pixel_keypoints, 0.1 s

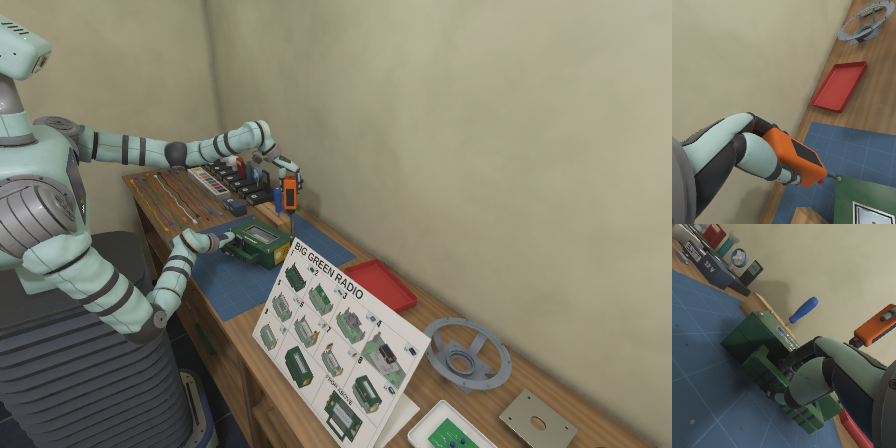R -351 92 1164, 22 62 76, 56 -71 42, 15, tips 12 24 104, 17 51 105, 4 52 106. L -152 -116 1097, -5 87 49, -98 4 -18, 36, tips 6 -17 107, 21 -65 109, 1 -67 111. Base. Camera 738, 4 -86 -51

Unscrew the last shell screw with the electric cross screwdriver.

R383507500398541503402534497t501514496i500489496m500496498 L453396501447449502460448499t505466491i498512499m501516497 B500500500
